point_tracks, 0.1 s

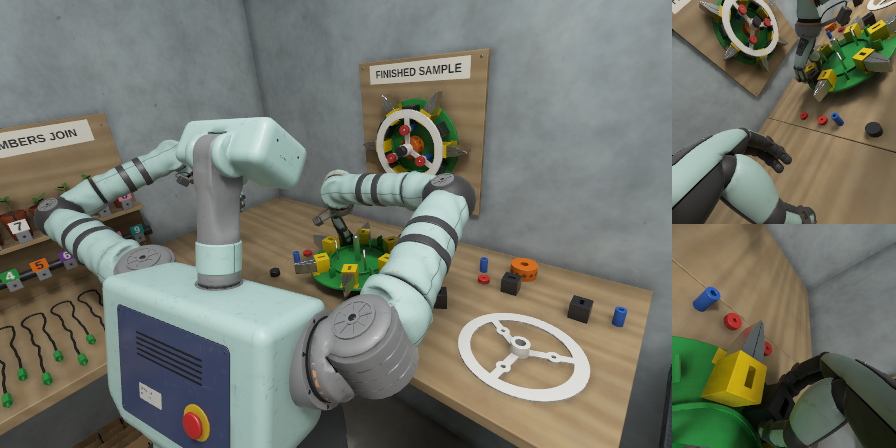R 27 33 994, 35 82 45, -30 -36 89, 29, tips 13 18 104, 20 59 105, 6 59 105. L -306 -39 1010, 11 91 40, -90 26 -35, 49, tips 13 -9 104, 20 -70 105, 5 -70 105. Base. Camera 1363, -11 -91 -41
0: (329.4, 198.5, 0.940)
1: (347.6, 238.2, 0.972)
2: (342.0, 231.5, 1.015)
3: (0.013, 0.018, 0.104)
4: (0.020, 0.059, 0.105)
5: (0.006, 0.059, 0.105)
10: (218.1, 168.8, 0.962)
11: (216.2, 212.5, 0.998)
12: (240.2, 206.5, 1.022)
13: (0.013, -0.009, 0.104)
14: (0.020, -0.070, 0.105)
15: (0.005, -0.070, 0.105)
base: (0.000, 0.000, 0.000)

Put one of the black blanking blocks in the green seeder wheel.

0: (329.2, 199.0, 0.940)
1: (347.5, 238.7, 0.972)
2: (341.8, 231.9, 1.016)
3: (0.013, 0.017, 0.104)
4: (0.020, 0.060, 0.105)
5: (0.005, 0.060, 0.105)
10: (218.2, 168.8, 0.962)
11: (216.2, 212.5, 0.998)
12: (240.2, 206.5, 1.022)
13: (0.013, -0.009, 0.105)
